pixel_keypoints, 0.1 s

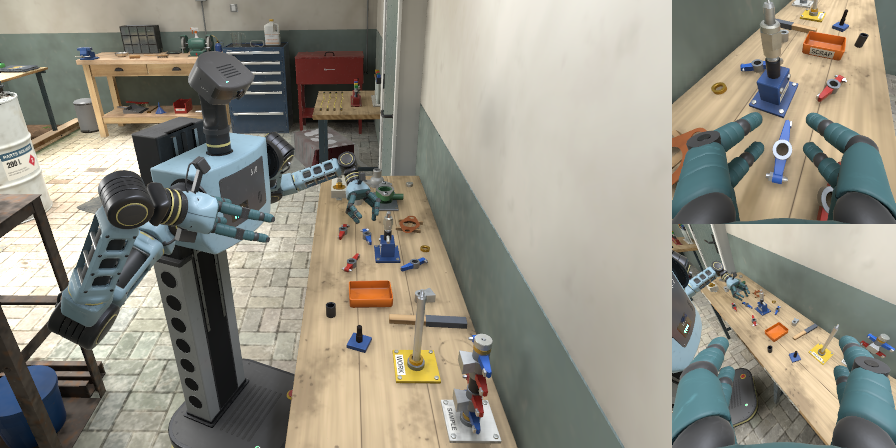R -173 -8 860, 64 13 76, 72 24 -65, 112, tips 19 -66 131, 19 66 131, -19 66 131, -19 -66 131. L 104 -27 1587, 28 87 -40, -94 16 -29, 44, tips 19 30 131, 19 -30 131, -19 -31 131, -19 30 131. Base. Camera 800, -1 -89 -46

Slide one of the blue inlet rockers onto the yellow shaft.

R350477500 L519446501520493500540488502t500500500i500500500m500500500r500500500 B500500500
